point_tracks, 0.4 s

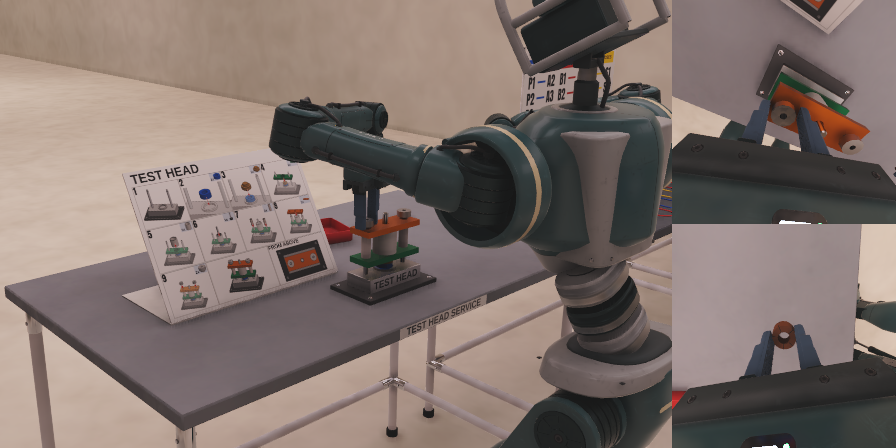R 362 -13 1847, 0 95 30, 67 23 -71, 28. L 62 -6 1618, 0 96 29, 54 -24 81, 37. Base. Camera 628, 0 -95 -30
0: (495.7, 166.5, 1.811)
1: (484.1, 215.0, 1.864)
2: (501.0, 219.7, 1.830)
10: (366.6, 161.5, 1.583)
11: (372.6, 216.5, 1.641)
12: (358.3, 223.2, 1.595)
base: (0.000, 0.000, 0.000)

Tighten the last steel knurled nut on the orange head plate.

0: (495.9, 166.6, 1.811)
1: (489.2, 216.4, 1.854)
2: (496.2, 218.3, 1.840)
10: (366.6, 161.8, 1.582)
11: (363.8, 218.6, 1.627)
12: (367.3, 221.4, 1.609)
